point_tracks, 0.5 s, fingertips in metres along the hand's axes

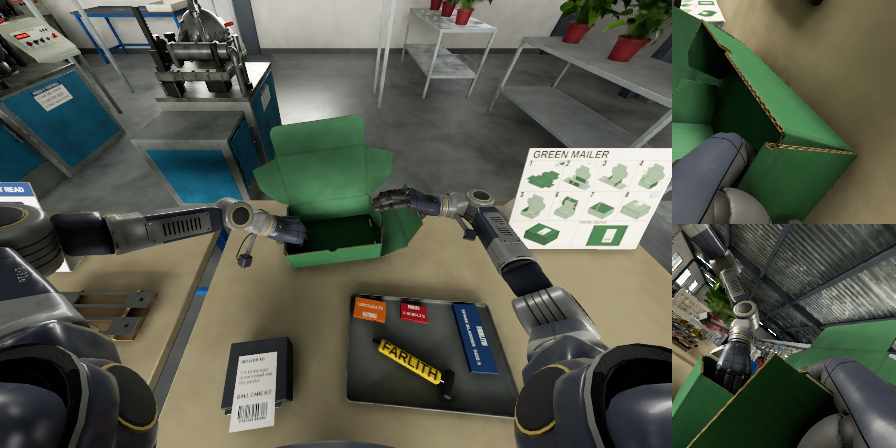R 152 -17 648, -76 39 53, -65 -51 -56, 96, tips 15 -15 121, 21 106 124, 4 106 125, -13 106 122, -28 103 103. L -131 60 703, -6 32 95, -100 -3 -5, 4, tips 13 -32 123, 20 -51 124, 4 -51 123, -12 -52 120, -28 -51 109. Base. Head 0 50. Camera 1377, 0 -64 -77
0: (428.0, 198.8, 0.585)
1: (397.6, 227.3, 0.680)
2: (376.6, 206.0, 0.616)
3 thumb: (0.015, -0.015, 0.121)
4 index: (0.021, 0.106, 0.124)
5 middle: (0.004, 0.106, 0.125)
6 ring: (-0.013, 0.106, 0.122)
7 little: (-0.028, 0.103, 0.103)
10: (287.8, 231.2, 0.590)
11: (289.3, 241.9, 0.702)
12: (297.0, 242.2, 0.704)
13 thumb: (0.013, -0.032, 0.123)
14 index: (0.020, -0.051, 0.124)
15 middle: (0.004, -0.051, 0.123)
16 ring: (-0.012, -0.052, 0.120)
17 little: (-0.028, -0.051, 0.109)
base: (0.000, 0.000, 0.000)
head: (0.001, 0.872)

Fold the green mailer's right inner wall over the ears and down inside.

0: (423.3, 198.7, 0.583)
1: (392.5, 226.9, 0.677)
2: (372.3, 206.1, 0.613)
3 thumb: (0.016, -0.007, 0.123)
6 ring: (-0.013, 0.107, 0.122)
7 little: (-0.028, 0.104, 0.102)
10: (290.6, 232.1, 0.593)
11: (291.1, 242.7, 0.705)
12: (297.5, 242.9, 0.707)
13 thumb: (0.018, -0.061, 0.111)
14 index: (0.020, -0.038, 0.119)
15 middle: (0.005, -0.046, 0.122)
